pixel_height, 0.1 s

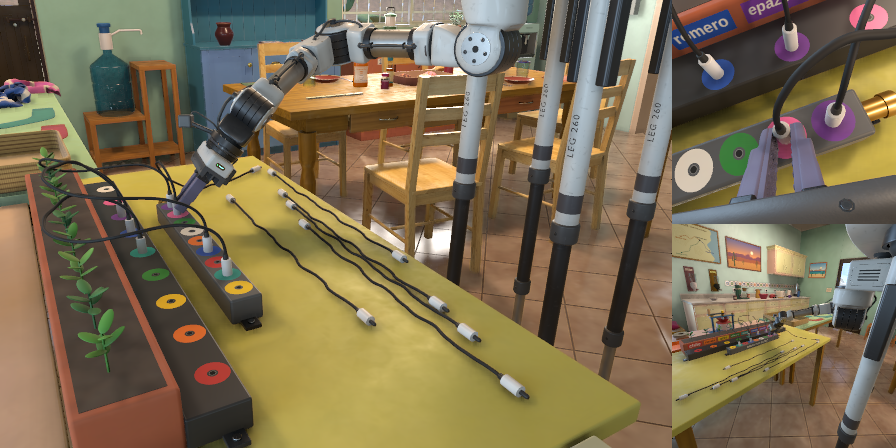R -292 373 999, -61 76 -24, -37 0 93, 13. Base. Camera 434, 0 38 92, 100 -1 0

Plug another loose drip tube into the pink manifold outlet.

R180202061500500500515 B500500500
